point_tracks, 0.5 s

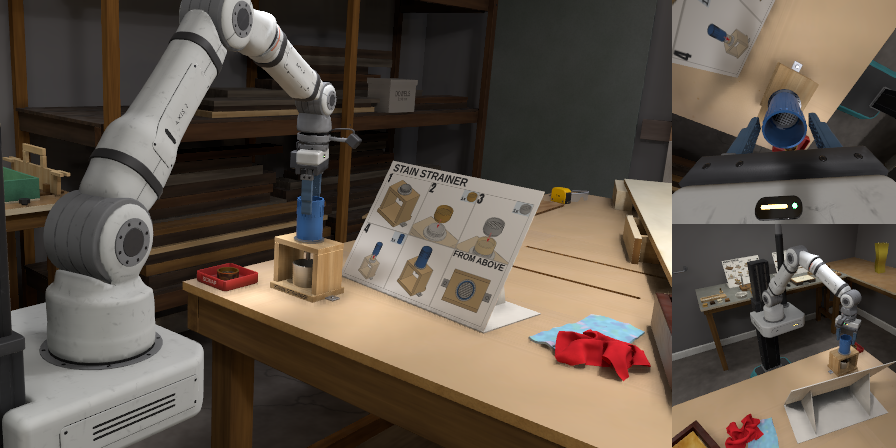R -54 -41 1525, -5 97 23, -18 22 -96, 69. Camera 506, 5 -97 -23
0: (312.4, 147.8, 1.497)
1: (314.2, 199.9, 1.568)
2: (305.0, 208.1, 1.483)

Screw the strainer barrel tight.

0: (311.8, 147.9, 1.497)
1: (308.9, 202.2, 1.543)
2: (309.9, 205.9, 1.507)
